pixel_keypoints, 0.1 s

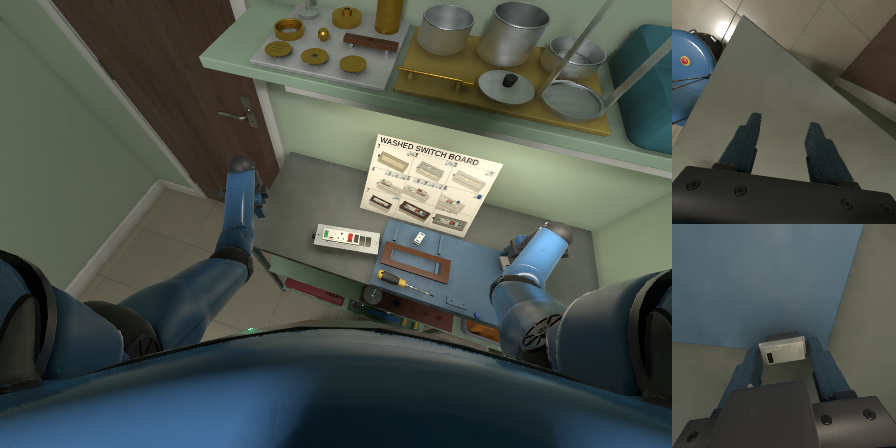R 610 134 909, 0 47 88, 2 -88 47, 54. L -276 -59 948, 0 47 88, -12 -88 47, 50. Base. Camera 1752, 0 -47 -88

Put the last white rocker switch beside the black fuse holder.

R692536500672566506668545495 L416446500 B500500500
